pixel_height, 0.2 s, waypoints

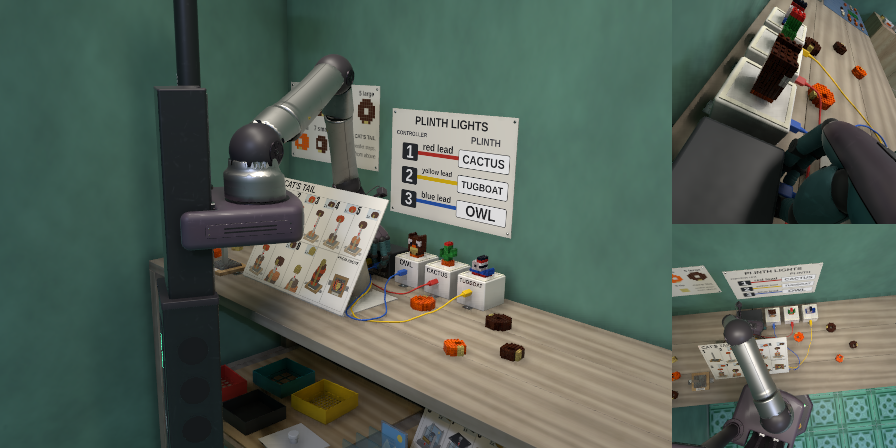R 124 554 1803, 10 99 6, 53 0 -85, 12, tips 10 32 124, 22 57 125, 4 60 125, -10 43 56, -22 42 51. Base. Camera 602, 0 24 97, 100 0 0

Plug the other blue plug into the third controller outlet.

R378260053500500500533t504479499i501522499m500524499r500500504l501498505 B500500500
